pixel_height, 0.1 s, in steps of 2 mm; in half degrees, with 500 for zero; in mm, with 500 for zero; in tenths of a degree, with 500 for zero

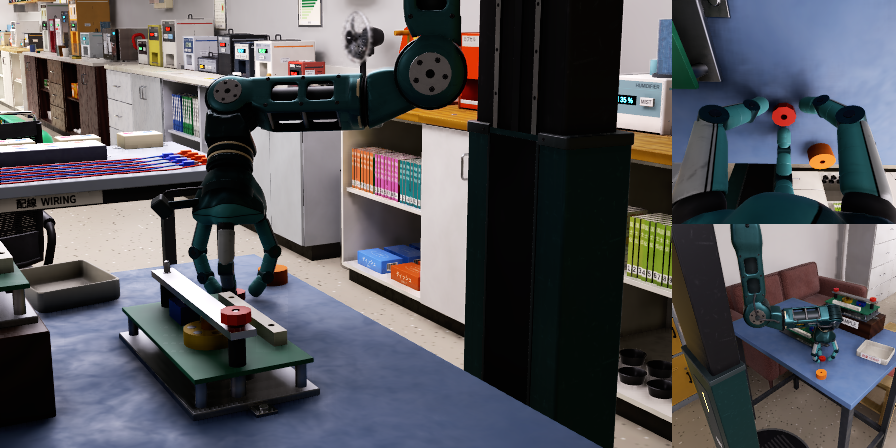R -137 344 1177, 1 100 1, 2 -1 100, 42, tips 0 -30 153, 25 15 153, -26 15 152. Base. Camera 1202, 0 21 98, 100 1 0

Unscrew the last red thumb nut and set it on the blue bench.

R232280434500500500499t500500500i500500500m500499500
